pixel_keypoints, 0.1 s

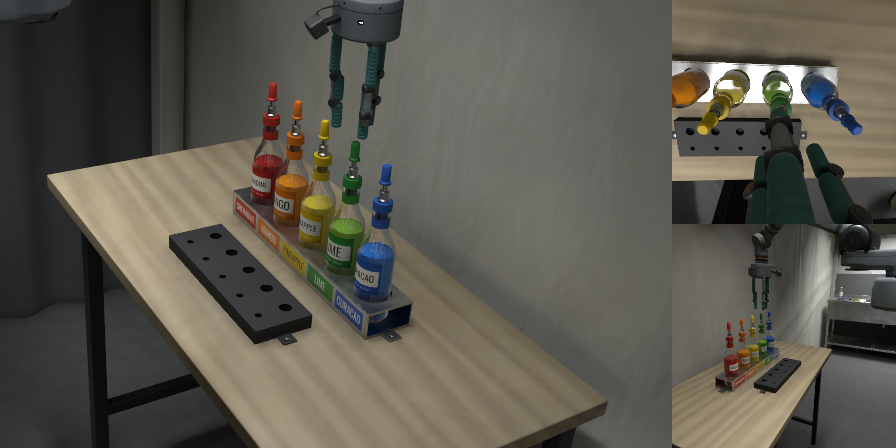R 31 -155 1457, -8 87 49, 97 17 -14, 44. Camera 883, 9 -87 -49

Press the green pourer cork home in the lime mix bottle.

R527234501499342501540352501
